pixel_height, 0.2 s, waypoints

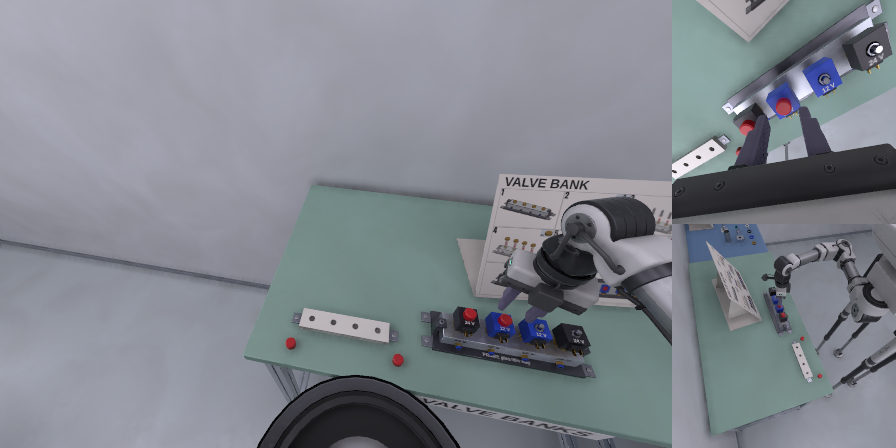R 333 467 232, 0 100 0, 86 0 -51, 36. Base. Camera 614, 0 72 69, 100 0 0

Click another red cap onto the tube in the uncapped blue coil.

R516308147499501500500 B497493500
